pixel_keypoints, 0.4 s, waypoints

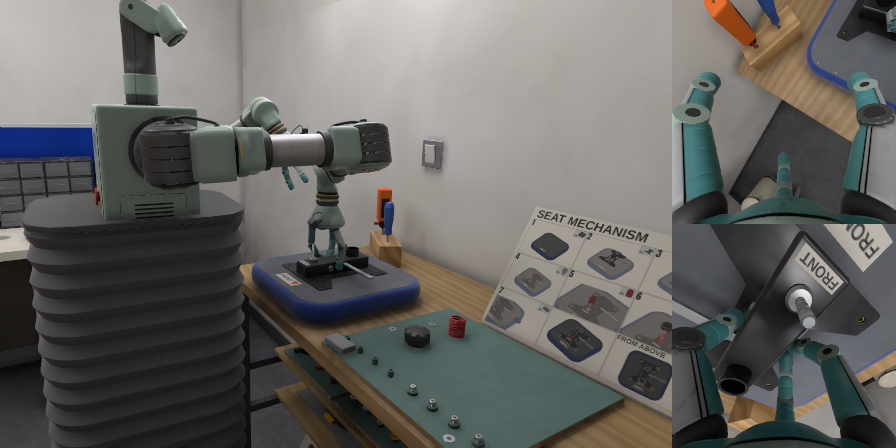R -28 94 1271, -4 98 22, -62 -19 76, 47, tips 0 -57 146, -3 14 144, -18 13 142. L -90 -154 1510, 56 81 16, -4 22 -97, 142, tips 0 82 147, 71 -41 147, -71 -41 147. Base. Camera 479, 3 -97 -24

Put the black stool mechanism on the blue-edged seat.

R490486500504561480474543518t500486500i554516501m471515504 L449379500 B500500500
